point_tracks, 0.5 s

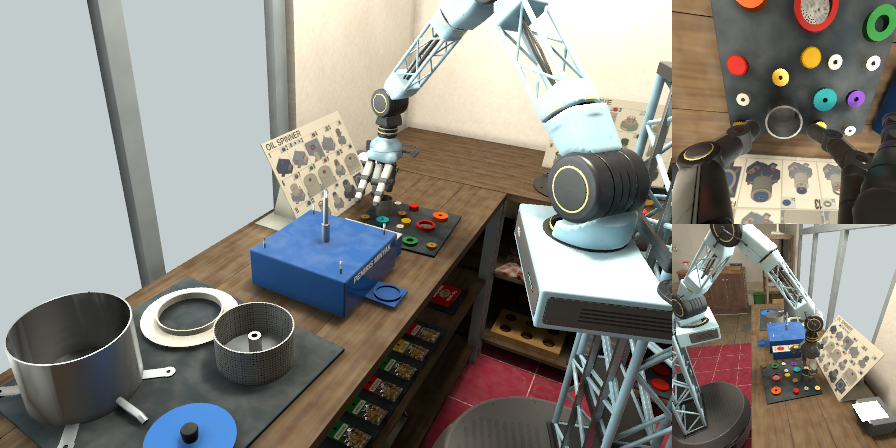R 148 -105 1646, -3 90 44, -47 37 -80, 63, tips 0 -45 176, 30 124 158, 0 42 178, -30 121 160. Base. Camera 755, 1 -89 -46
0: (385.1, 152.6, 1.594)
1: (387.6, 185.2, 1.679)
2: (377.0, 193.8, 1.613)
3: (0.000, -0.045, 0.176)
4: (0.030, 0.124, 0.158)
5: (0.000, 0.042, 0.178)
6: (-0.030, 0.121, 0.160)
base: (0.000, 0.000, 0.000)

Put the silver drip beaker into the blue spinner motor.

0: (385.5, 160.9, 1.604)
1: (387.4, 193.1, 1.688)
2: (377.5, 201.3, 1.625)
3: (0.000, -0.041, 0.176)
4: (0.030, 0.125, 0.157)
5: (0.000, 0.038, 0.178)
6: (-0.030, 0.126, 0.156)
